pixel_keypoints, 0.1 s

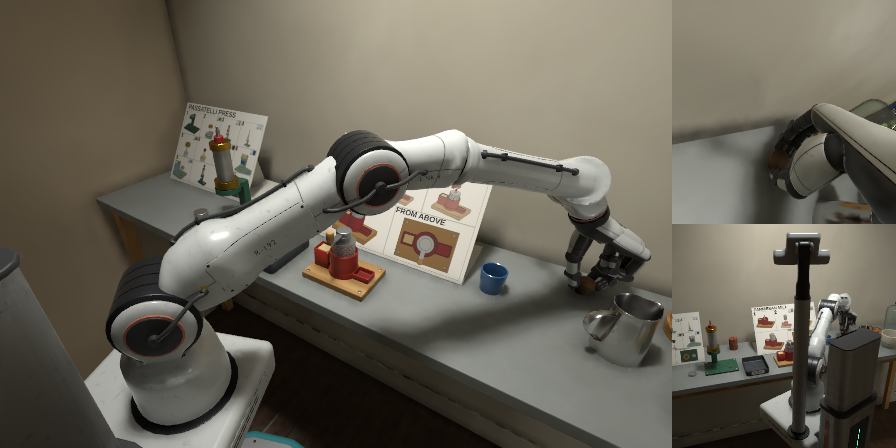R 562 126 817, 0 86 51, 99 -6 10, 30, tips 22 40 176, 34 92 178, 8 91 178, -14 57 84, -30 57 76. Base. Camera 1388, -1 -86 -51

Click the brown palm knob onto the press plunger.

R768497484741567486754565485t502529491i498485496m500485494r500501497l500501498
